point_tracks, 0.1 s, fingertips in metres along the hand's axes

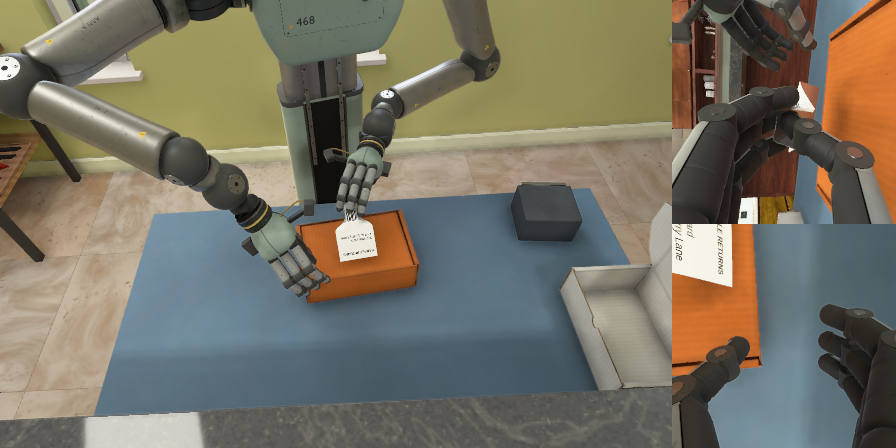R -47 89 867, 58 64 49, 13 52 -84, 56, tips 0 -38 145, 23 36 147, 0 36 147, -23 37 147. L 31 -33 932, -29 82 -49, 3 52 85, 0, tips 0 5 143, 23 2 143, 0 -8 147, -23 -1 145. Base. Camera 858, -6 -64 -77
0: (269.1, 229.5, 0.808)
1: (308.8, 258.0, 0.899)
2: (312.2, 282.5, 0.835)
3 thumb: (0.000, -0.038, 0.145)
4 index: (0.023, 0.036, 0.147)
5 middle: (0.000, 0.036, 0.147)
6 ring: (-0.023, 0.037, 0.147)
10: (365.3, 162.5, 0.991)
11: (350.3, 209.5, 0.941)
12: (350.3, 204.1, 0.924)
13 thumb: (0.000, 0.005, 0.143)
14 index: (0.023, 0.002, 0.143)
15 middle: (0.000, -0.008, 0.147)
16 ring: (-0.023, -0.001, 0.145)
base: (0.000, 0.000, 0.000)

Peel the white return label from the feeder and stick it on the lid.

0: (269.0, 229.5, 0.808)
1: (308.7, 258.1, 0.899)
2: (312.1, 282.4, 0.835)
3 thumb: (0.000, -0.037, 0.145)
4 index: (0.023, 0.037, 0.147)
10: (365.6, 162.6, 0.992)
11: (350.6, 210.2, 0.943)
12: (350.6, 204.9, 0.926)
13 thumb: (0.000, -0.004, 0.139)
15 middle: (0.000, 0.009, 0.139)
16 ring: (-0.023, -0.002, 0.145)
